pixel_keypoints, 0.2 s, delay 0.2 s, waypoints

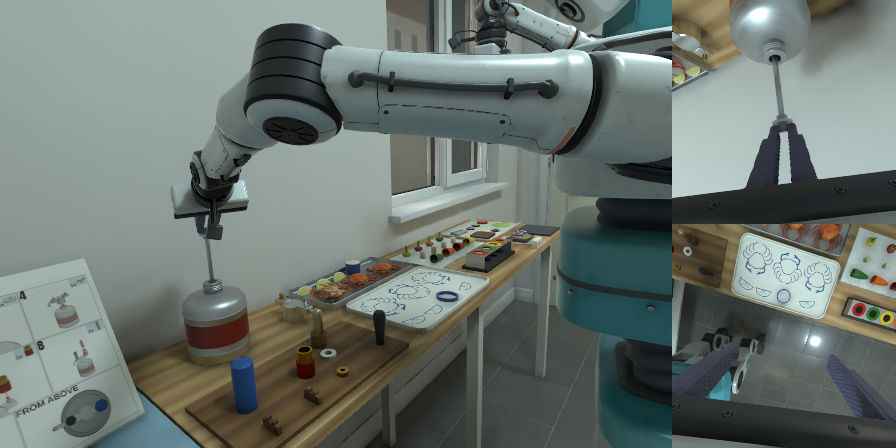R 377 -255 956, 5 98 19, 55 -19 81, 128. L -278 4 826, -35 35 87, -90 14 -42, 12. Base. Camera 441, -6 -98 -20

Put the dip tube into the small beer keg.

R652269500 L377506514368537515377534509
